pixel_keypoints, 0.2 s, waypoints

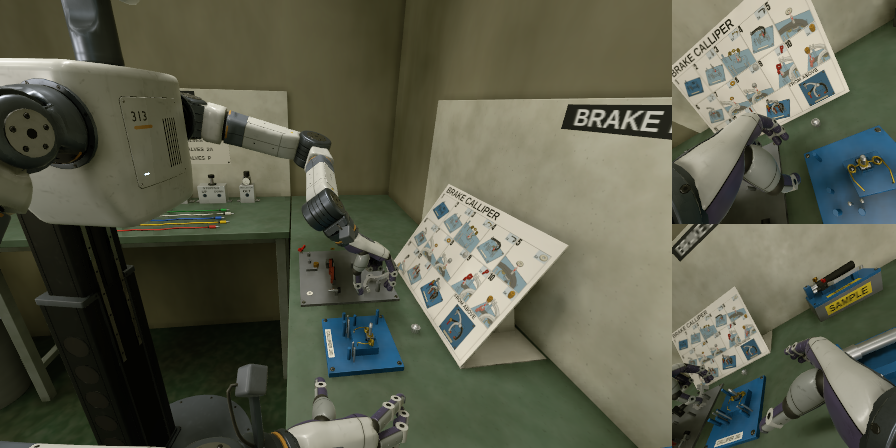R 32 247 432, 24 1 97, 96 12 -24, 96, tips 15 -12 123, 21 106 124, 4 106 125, -13 107 122, -28 104 102. L 89 147 696, 5 95 29, -96 13 -24, 54, tips 15 -14 125, 23 -82 126, 6 -82 125, -10 -41 66, -21 -39 60. Base. Camera 474, 2 -93 -37

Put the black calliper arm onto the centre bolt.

R502844500i500500500r500500500 L539498630531564634546561617t500484500i500519500m500518500r500500499l500500500 B500500500
